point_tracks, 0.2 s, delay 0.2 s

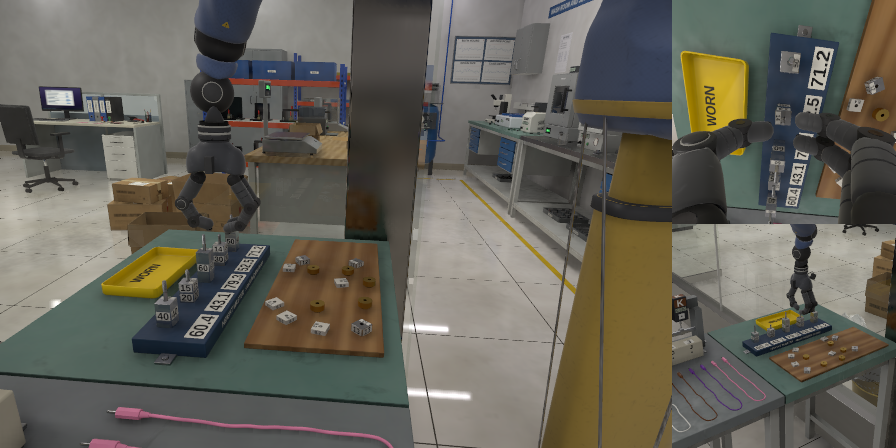R -235 10 834, -4 95 31, 100 4 -1, 24, tips 0 -24 158, 15 22 160, -15 23 161. Base. Camera 373, 3 -95 -31
0: (215.5, 169.0, 0.797)
1: (207.7, 227.5, 0.834)
2: (229.5, 228.5, 0.834)
3: (0.000, -0.024, 0.158)
4: (0.015, 0.022, 0.160)
5: (-0.015, 0.023, 0.161)
base: (0.000, 0.000, 0.000)

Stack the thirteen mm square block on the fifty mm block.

0: (233.3, 167.3, 0.764)
1: (224.9, 227.9, 0.803)
2: (246.7, 229.7, 0.798)
5: (-0.015, 0.022, 0.161)
